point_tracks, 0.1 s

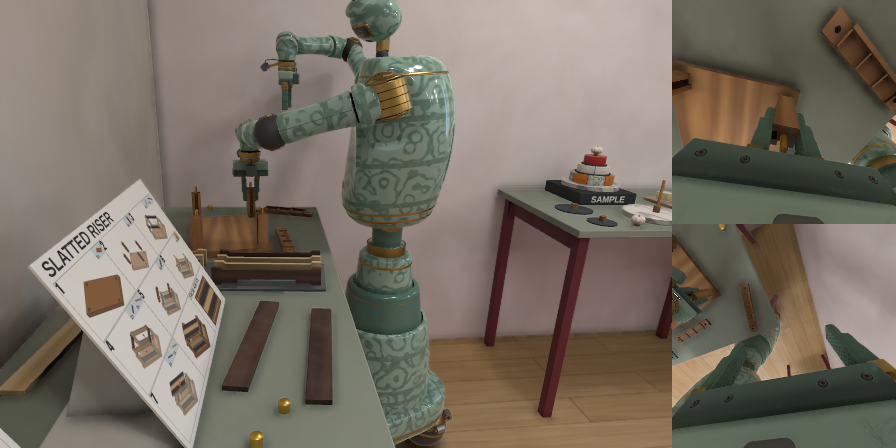R -182 -438 1706, -3 95 32, 1 -31 95, 110. L -283 -91 1532, -4 95 31, 96 -5 28, 27. Base. Camera 485, 4 -95 -31
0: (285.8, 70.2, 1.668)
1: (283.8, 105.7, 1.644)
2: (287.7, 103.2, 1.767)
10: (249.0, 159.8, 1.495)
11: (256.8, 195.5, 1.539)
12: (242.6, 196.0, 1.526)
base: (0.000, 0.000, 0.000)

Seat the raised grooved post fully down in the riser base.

0: (285.5, 70.2, 1.668)
1: (283.6, 105.7, 1.644)
2: (287.5, 103.2, 1.767)
10: (249.1, 162.6, 1.497)
11: (255.3, 198.2, 1.539)
12: (244.3, 198.6, 1.529)
